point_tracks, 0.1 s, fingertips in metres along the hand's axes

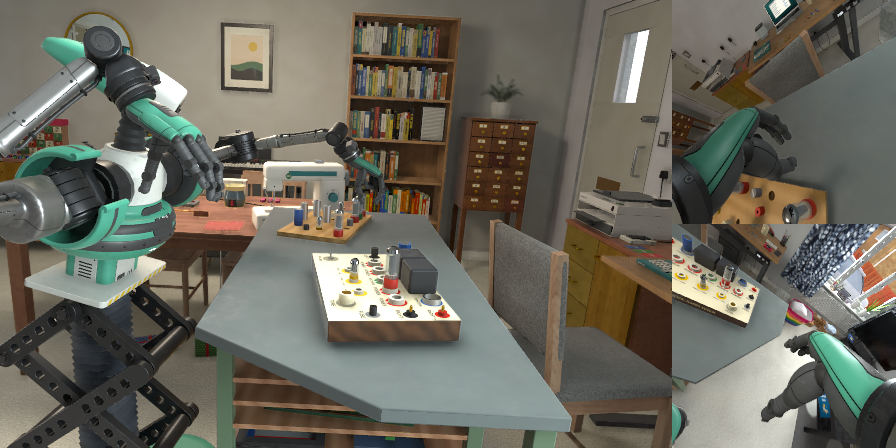R -239 -54 763, -4 97 24, 99 8 -13, 96, tips 15 -12 123, 21 106 124, 4 106 125, -13 107 122, -28 104 102. L 101 -74 1513, -4 97 24, -98 2 -22, 27, tips 15 -26 125, 24 -67 125, 7 -68 125, -10 -40 66, -22 -39 60. Base. Camera 433, 5 -97 -24
0: (177.2, 108.0, 0.734)
1: (144.4, 185.4, 0.771)
2: (215.7, 190.6, 0.755)
3 thumb: (0.015, -0.012, 0.123)
4 index: (0.021, 0.106, 0.124)
5 middle: (0.004, 0.106, 0.125)
6 ring: (-0.013, 0.107, 0.122)
7 little: (-0.028, 0.104, 0.102)
10: (370.2, 159.5, 1.485)
11: (360.7, 198.9, 1.508)
12: (375.5, 198.8, 1.518)
13 thumb: (0.015, -0.026, 0.125)
14 index: (0.024, -0.067, 0.125)
15 middle: (0.007, -0.068, 0.125)
16 ring: (-0.010, -0.040, 0.066)
17 little: (-0.022, -0.039, 0.060)
base: (0.000, 0.000, 0.000)

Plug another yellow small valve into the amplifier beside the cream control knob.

0: (177.3, 108.0, 0.734)
1: (144.4, 185.4, 0.771)
2: (215.7, 190.6, 0.755)
10: (365.5, 158.0, 1.539)
11: (356.2, 196.1, 1.561)
12: (370.2, 195.9, 1.574)
14 index: (0.024, -0.068, 0.125)
16 ring: (-0.010, -0.041, 0.066)
17 little: (-0.021, -0.039, 0.060)
